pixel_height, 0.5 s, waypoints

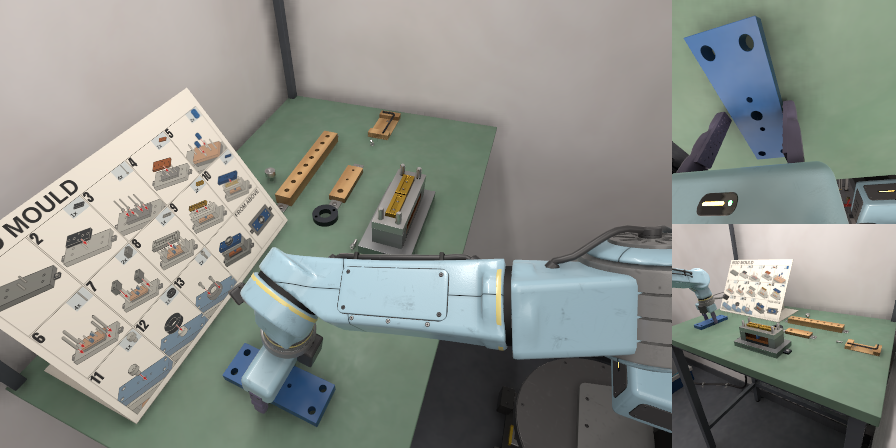R -104 549 266, -16 99 7, 45 0 89, 65. Camera 570, -5 71 70, 100 6 0

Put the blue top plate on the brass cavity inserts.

R287361017500500500460
